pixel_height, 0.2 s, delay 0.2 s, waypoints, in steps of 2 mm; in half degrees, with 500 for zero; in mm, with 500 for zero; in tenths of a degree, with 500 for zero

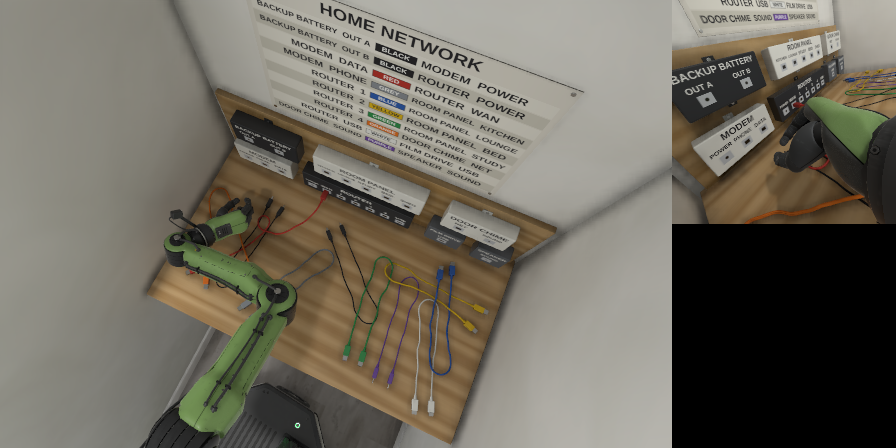R -267 1165 447, 12 59 80, 99 -15 -4, 4, tips 15 33 123, 16 61 125, 6 44 74, -10 40 66. Base. Camera 2063, -1 95 31, 100 1 0

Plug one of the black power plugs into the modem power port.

R261204426503538514504t500497501i500502501m500500501r501500500 B500500500
